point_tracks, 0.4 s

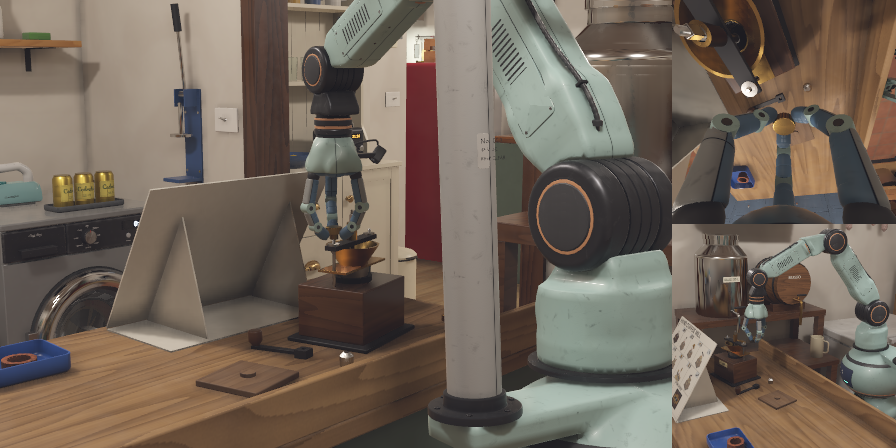R -3 9 1470, 1 99 17, 10 17 -98, 19, tips 0 -17 146, 15 9 146, -16 9 146. Base. Camera 457, -1 -99 -17
0: (332.4, 153.6, 1.450)
1: (331.8, 226.8, 1.490)
2: (334.2, 231.1, 1.451)
3: (0.000, -0.017, 0.146)
4: (0.015, 0.009, 0.146)
5: (-0.016, 0.009, 0.146)
base: (0.000, 0.000, 0.000)

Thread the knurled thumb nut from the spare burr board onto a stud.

0: (332.1, 121.4, 1.487)
1: (331.1, 194.3, 1.519)
2: (335.1, 196.3, 1.496)
3: (0.000, -0.007, 0.141)
4: (0.002, 0.001, 0.139)
5: (-0.003, 0.001, 0.139)
